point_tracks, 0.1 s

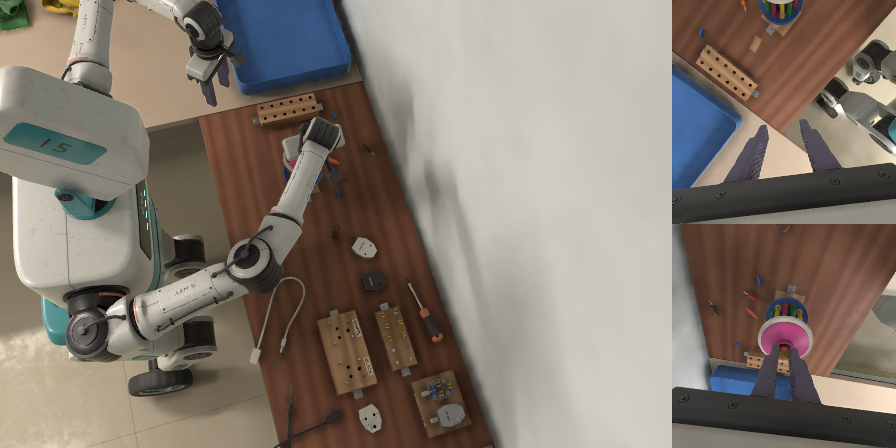R -76 -177 1467, -18 -1 98, -94 29 -17, 17. L -287 -322 1481, -6 36 93, -43 83 -35, 51. Base. Camera 1514, 6 -36 -93
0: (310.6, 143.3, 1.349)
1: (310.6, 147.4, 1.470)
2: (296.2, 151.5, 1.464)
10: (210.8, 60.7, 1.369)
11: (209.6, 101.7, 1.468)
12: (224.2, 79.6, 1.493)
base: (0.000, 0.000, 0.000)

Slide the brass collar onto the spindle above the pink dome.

0: (312.3, 145.7, 1.324)
1: (317.5, 149.0, 1.447)
2: (292.9, 155.5, 1.437)
10: (210.8, 60.7, 1.369)
11: (209.7, 101.7, 1.468)
12: (224.2, 79.6, 1.493)
